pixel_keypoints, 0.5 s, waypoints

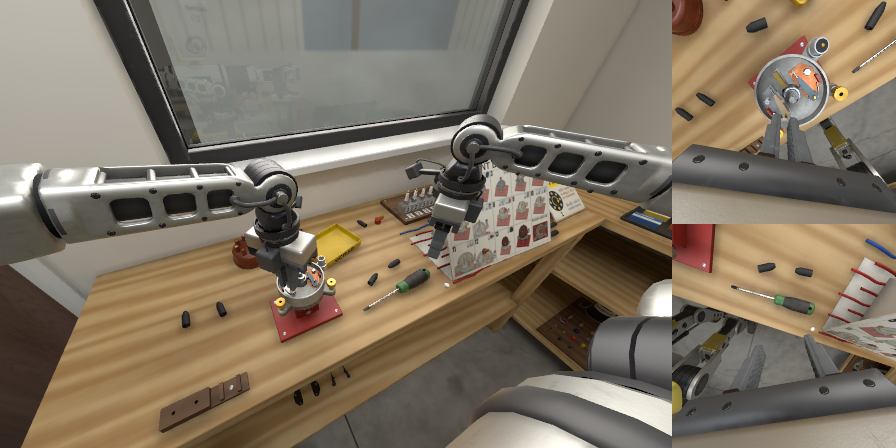R 210 39 464, 0 79 61, 52 -52 67, 55. L -91 112 438, 0 79 62, 91 25 -32, 11. Base. Head -27 38. Camera 504, 0 -79 -61

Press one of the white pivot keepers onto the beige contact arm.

R619450499 L445516511459587514450582506
